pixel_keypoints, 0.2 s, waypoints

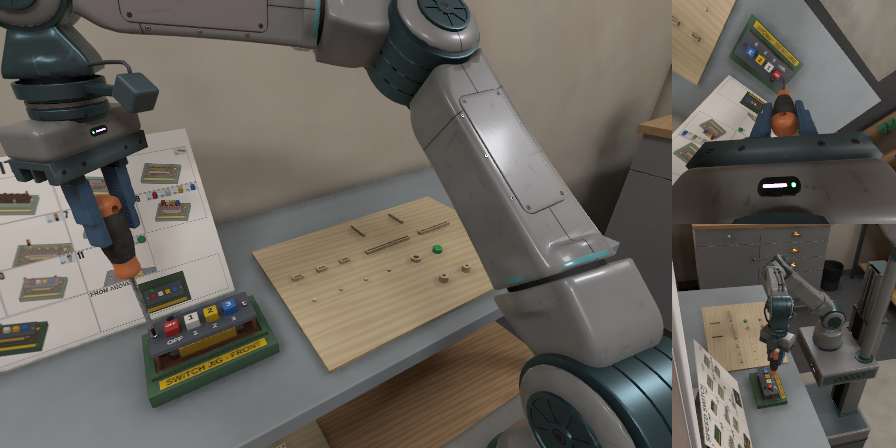R -244 2 393, 1 87 50, -26 48 -84, 31. Camera 1270, -4 -87 -49

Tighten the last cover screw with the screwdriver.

R231346493297502462255516537
